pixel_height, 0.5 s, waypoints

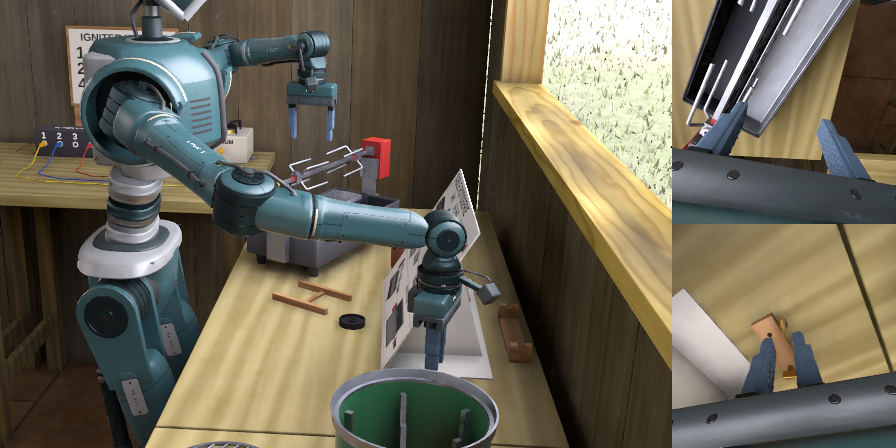R 169 626 1248, 0 100 0, -37 0 -93, 20. L -49 441 2033, 0 100 0, -98 0 22, 76. Base. Camera 705, 1 31 95, 100 -2 0

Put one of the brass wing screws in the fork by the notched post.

R433380040500500500500 L310134263500500501500 B500500500
